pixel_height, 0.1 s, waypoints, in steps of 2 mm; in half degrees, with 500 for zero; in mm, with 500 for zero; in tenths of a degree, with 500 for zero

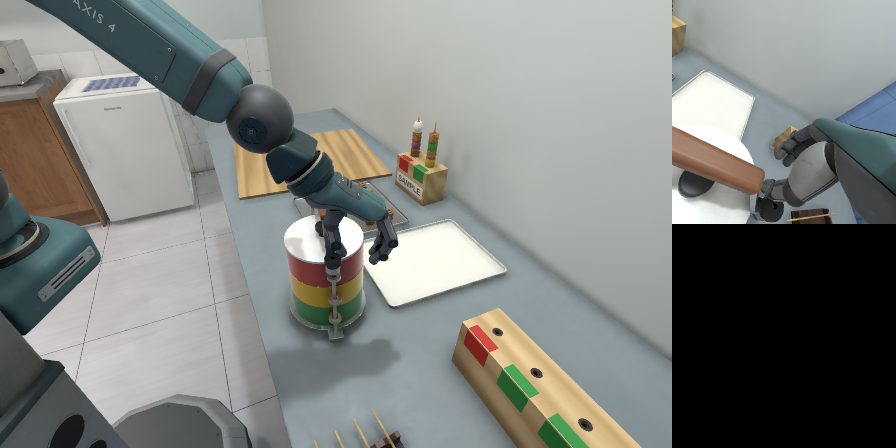R 24 341 401, 0 100 0, 100 0 -7, 32, tips 20 23 124, 24 71 125, 7 71 125. Base. Camera 1382, -1 58 81, 100 2 0

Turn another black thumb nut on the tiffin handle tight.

R358261520500498500502t494499500i500501500 B500500499
